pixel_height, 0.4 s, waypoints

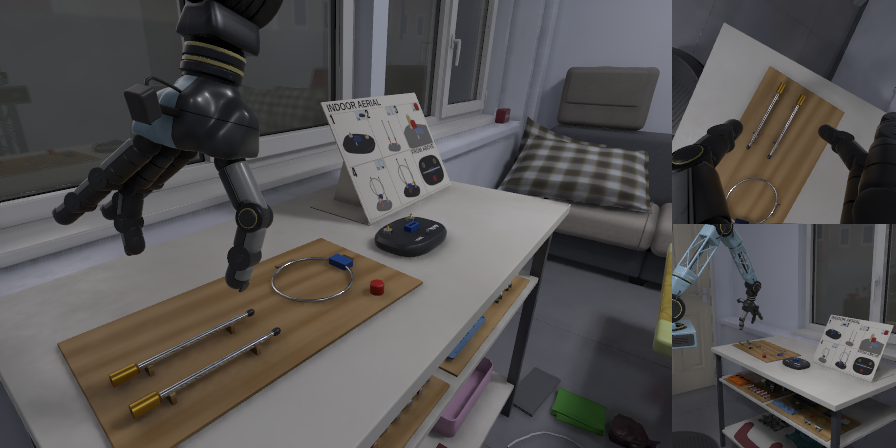R -163 185 377, -22 95 -22, -94 -15 31, 104, tips 0 -69 176, 30 123 158, 0 58 178, -30 123 158. Camera 352, 0 38 92, 100 0 0

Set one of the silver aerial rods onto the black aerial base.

R189289099474544501469t500514500i500501499m500481500r500501499
